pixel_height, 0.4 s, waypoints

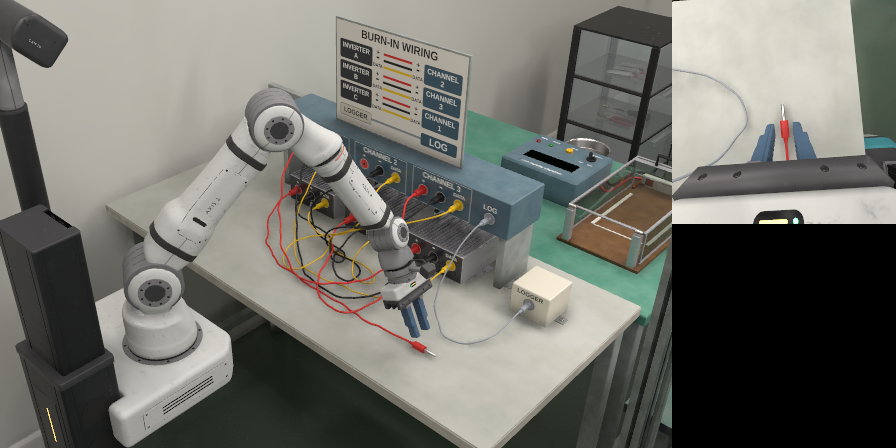R 174 1112 1354, 31 91 -28, -67 0 -74, 25. Camera 1173, 0 53 85, 100 1 0

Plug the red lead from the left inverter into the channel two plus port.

R416343014500498500500
